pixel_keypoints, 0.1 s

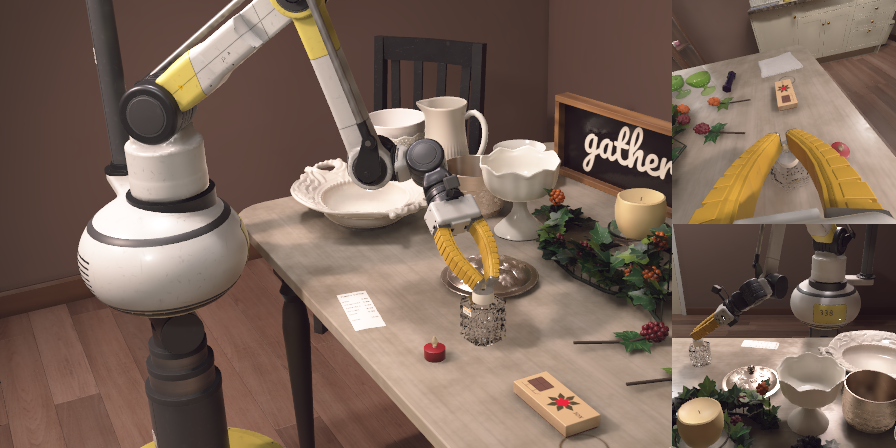R 256 101 1667, 34 82 -47, -92 20 -32, 8. Camera 867, -7 -92 -39

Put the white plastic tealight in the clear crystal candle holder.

R620511504654595504643600505
